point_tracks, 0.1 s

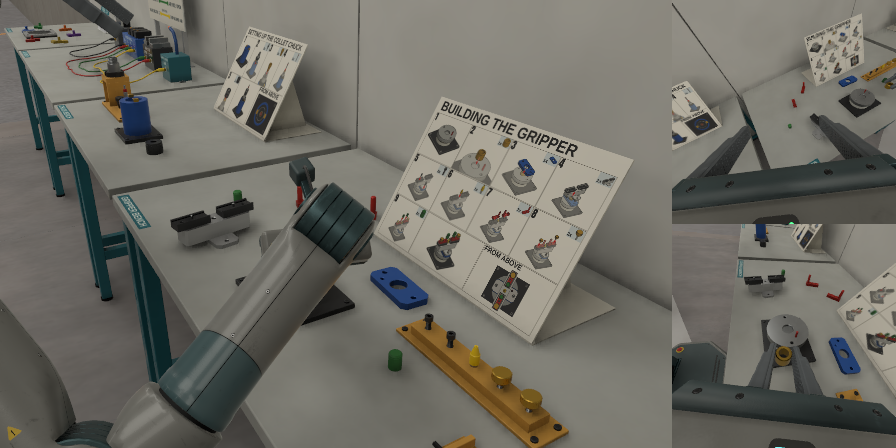R -53 64 876, -19 24 95, 97 -10 22, 29. L -417 -390 1174, 74 53 42, 16 47 -87, 128. Base. Camera 1353, 0 -90 -43
0: (311.3, 250.7, 0.761)
1: (281.8, 269.0, 0.870)
2: (314.9, 265.0, 0.881)
10: (62.2, -22.1, 1.124)
11: (113.2, 28.7, 1.110)
12: (125.0, 15.0, 1.239)
base: (0.000, 0.000, 0.000)

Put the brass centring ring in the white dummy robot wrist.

0: (324.6, 222.5, 0.840)
1: (286.9, 246.7, 0.938)
2: (298.1, 243.3, 0.948)
10: (62.1, -22.0, 1.124)
11: (113.1, 28.7, 1.110)
12: (125.0, 15.0, 1.239)
